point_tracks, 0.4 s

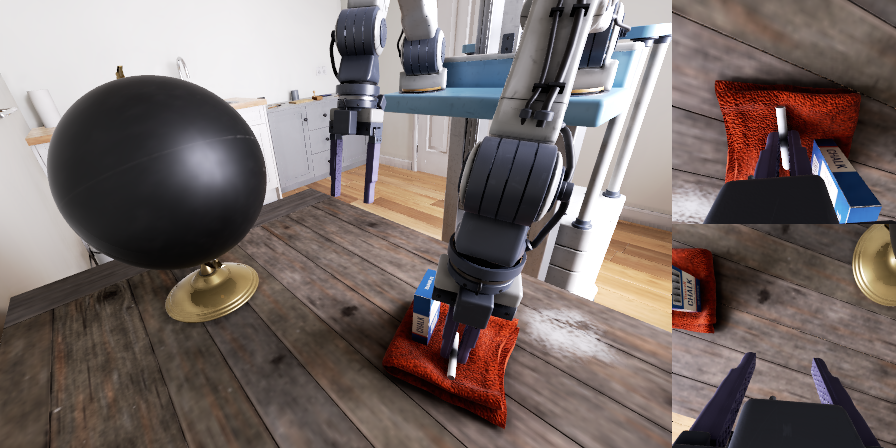R 27 -55 546, -4 95 31, -80 -22 56, 59. L 153 163 403, 3 82 57, -92 -20 34, 8. Camera 381, -9 -88 -46
0: (354.9, 119.4, 0.508)
1: (370.1, 195.4, 0.524)
2: (332.9, 188.1, 0.568)
10: (474.2, 282.9, 0.335)
11: (442.4, 345.4, 0.408)
12: (465.3, 352.7, 0.399)

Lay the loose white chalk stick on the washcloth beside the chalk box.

0: (355.0, 119.4, 0.508)
1: (370.2, 195.5, 0.523)
2: (332.9, 188.2, 0.568)
10: (473.8, 283.8, 0.336)
11: (437.4, 344.5, 0.411)
12: (470.0, 354.9, 0.397)
